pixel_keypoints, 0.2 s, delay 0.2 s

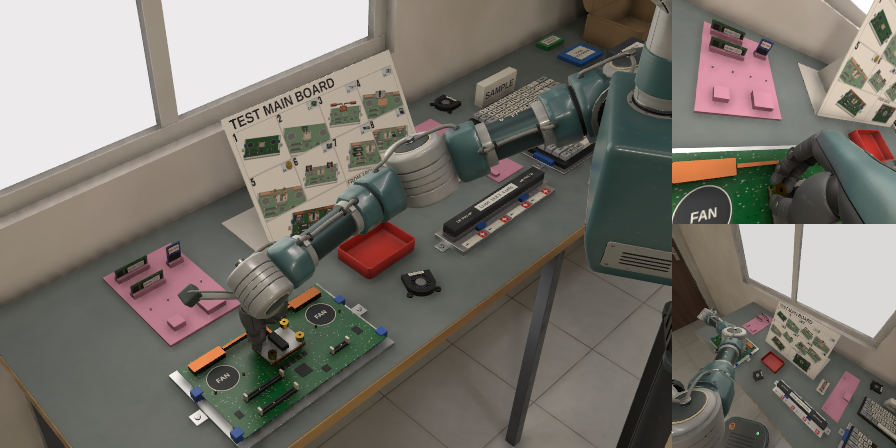R -130 189 1287, 0 83 56, -9 -56 82, 6, tips 14 35 124, 24 56 125, 6 56 124, -10 43 56, -22 41 51. Base. Camera 1802, 0 -78 -63

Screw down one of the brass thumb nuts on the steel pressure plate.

R415583501421675503420663499t501506499i500498500m500498499r500500500l500500500 B500500500
